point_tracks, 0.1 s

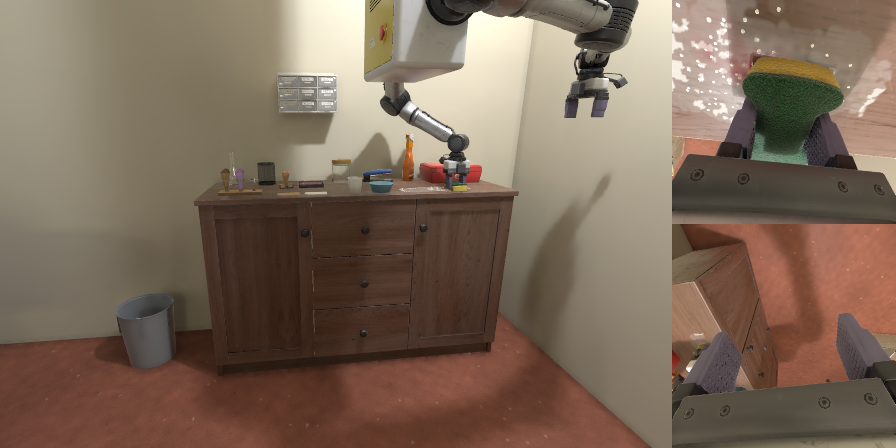R 805 -358 1139, 0 96 27, 17 27 -95, 94. L 503 -164 1476, 2 96 28, 99 -5 12, 46. Base. Camera 1067, 0 -96 -27
0: (589.7, 73.1, 1.106)
1: (568.5, 113.4, 1.193)
2: (598.0, 112.4, 1.085)
10: (456.5, 155.2, 1.443)
11: (461.6, 183.8, 1.480)
12: (446.8, 184.4, 1.472)
base: (0.000, 0.000, 0.000)

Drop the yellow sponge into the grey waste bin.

0: (589.5, 73.3, 1.106)
1: (568.3, 113.6, 1.192)
2: (597.8, 112.6, 1.084)
10: (450.6, 156.3, 1.440)
11: (455.3, 185.0, 1.477)
12: (441.0, 185.4, 1.470)
